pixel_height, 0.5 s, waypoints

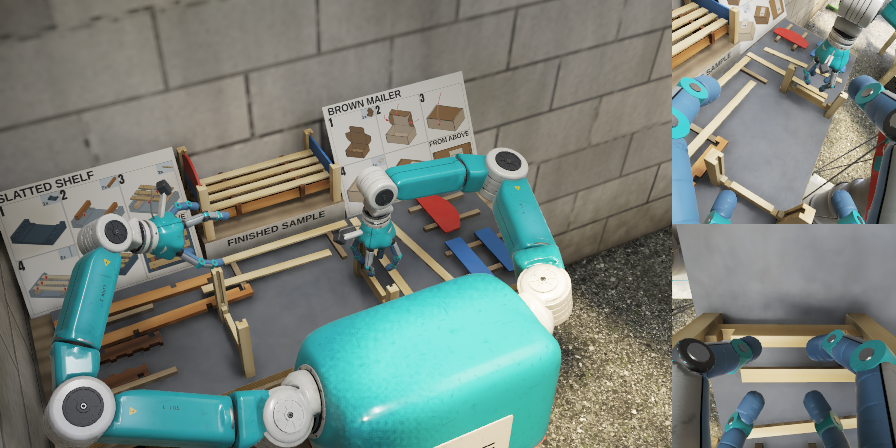R 71 1159 1187, 1 100 -1, 35 0 93, 45, tips 0 -29 123, 29 0 123, 0 30 123, -29 0 123. L -260 928 1033, 64 50 59, 64 -76 -5, 110, tips 0 62 123, 61 0 123, 0 -61 123, -61 0 123. Base. Camera 1293, -1 66 75, 100 2 0

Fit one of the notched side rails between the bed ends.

R375262135500500500499t500499500i500500500m500500500r500500500 L181263318480480511501t500500500i500500500m500500500r500500500 B500500500
